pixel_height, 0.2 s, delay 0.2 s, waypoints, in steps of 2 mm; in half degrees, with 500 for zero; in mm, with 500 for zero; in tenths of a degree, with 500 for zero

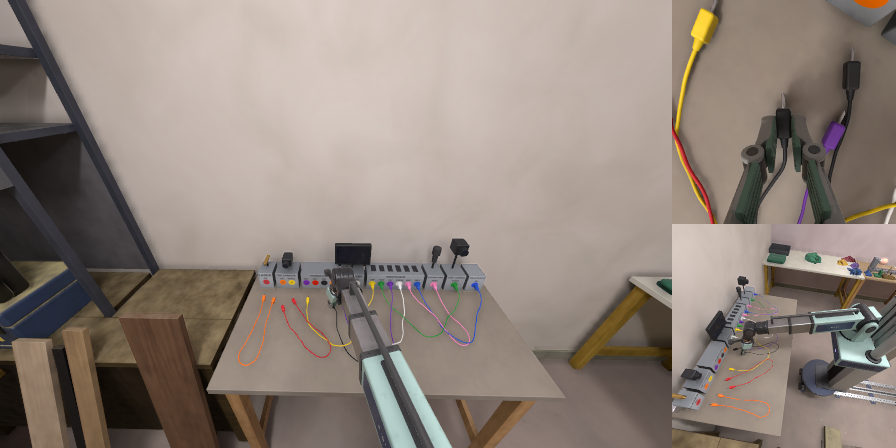R -15 811 700, -17 95 28, 86 0 51, 13. Base. Camera 1692, 0 50 86, 100 0 0

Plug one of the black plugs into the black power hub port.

R324291447501551500487 B500500501
